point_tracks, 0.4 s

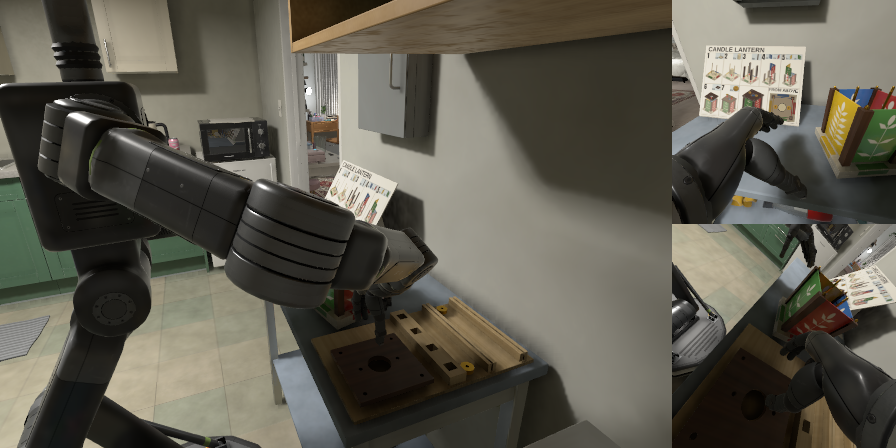R 68 203 749, 3 94 35, -36 -32 88, 67, tips 15 5 125, 24 88 126, 6 87 125, -10 40 66, -21 39 60. L -163 72 1054, 66 75 -2, -63 53 -57, 96, tips 15 12 123, 21 -106 124, 4 -106 125, -13 -107 122, -28 -104 102. Base. Camera 540, -2 -94 -35
0: (369.5, 271.1, 0.706)
1: (379.1, 337.4, 0.710)
2: (360.1, 313.0, 0.787)
3: (0.015, 0.005, 0.125)
4: (0.024, 0.088, 0.126)
5: (0.006, 0.087, 0.125)
6: (-0.010, 0.040, 0.066)
7: (-0.021, 0.039, 0.060)
10: (249.3, 216.6, 1.057)
11: (261.9, 260.8, 1.021)
12: (291.4, 237.3, 1.087)
13: (0.015, 0.012, 0.123)
14: (0.021, -0.106, 0.124)
15: (0.004, -0.106, 0.125)
16: (-0.013, -0.107, 0.122)
17: (-0.028, -0.104, 0.102)
base: (0.000, 0.000, 0.000)

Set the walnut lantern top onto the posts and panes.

0: (369.0, 276.0, 0.711)
1: (378.8, 341.9, 0.715)
2: (360.0, 317.2, 0.791)
5: (0.006, 0.088, 0.125)
10: (249.2, 216.6, 1.057)
11: (261.9, 260.8, 1.021)
12: (291.4, 237.2, 1.087)
